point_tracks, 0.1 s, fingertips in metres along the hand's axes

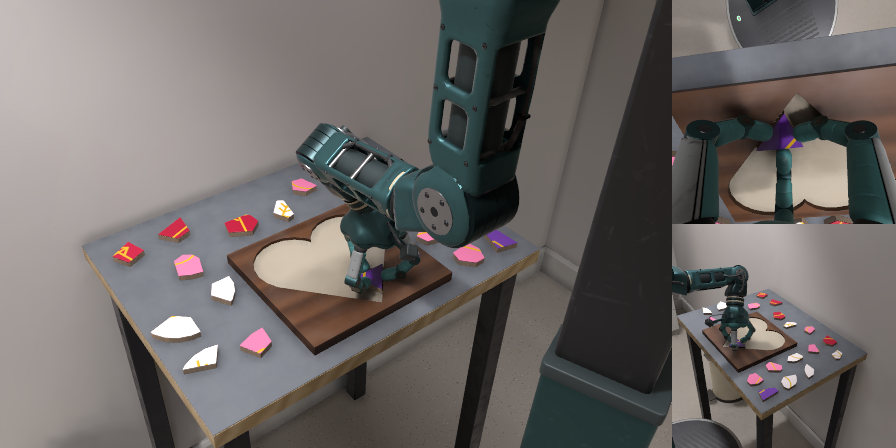R 56 88 1060, 0 80 60, -100 -1 0, 27, tips 0 -23 136, 18 10 136, -19 11 137. Base. Camera 731, 0 -80 -61
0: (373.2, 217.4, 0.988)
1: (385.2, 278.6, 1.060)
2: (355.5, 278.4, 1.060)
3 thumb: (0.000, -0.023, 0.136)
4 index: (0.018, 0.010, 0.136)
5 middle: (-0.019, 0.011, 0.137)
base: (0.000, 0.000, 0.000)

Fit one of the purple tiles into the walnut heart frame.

0: (373.0, 217.7, 0.988)
1: (385.7, 278.8, 1.060)
2: (354.5, 278.6, 1.060)
3 thumb: (0.000, -0.025, 0.136)
4 index: (0.019, 0.011, 0.136)
5 middle: (-0.020, 0.012, 0.137)
